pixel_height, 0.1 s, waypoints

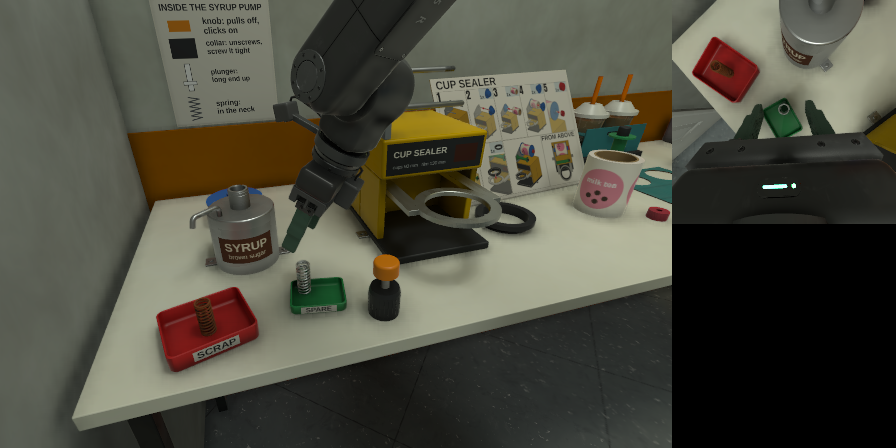R -54 257 456, -41 90 14, 33 0 94, 60. Camera 372, -1 48 88, 100 2 0

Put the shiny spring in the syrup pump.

R301235105
